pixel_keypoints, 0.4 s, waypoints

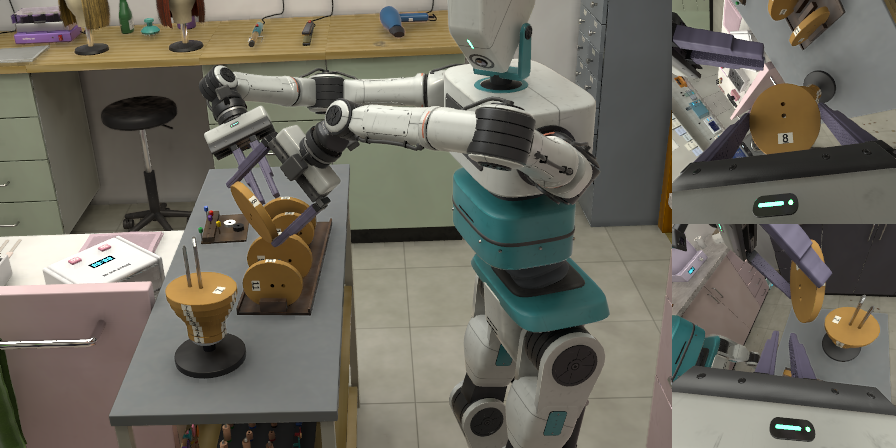R -133 -57 1713, 40 87 -30, -90 43 5, 20. L -143 -24 1607, -63 57 52, 61 78 -11, 125. Base. Camera 994, -6 -89 -45

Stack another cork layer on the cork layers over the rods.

R415380508443456512426468519 L453427501441521514386451489 B500500500
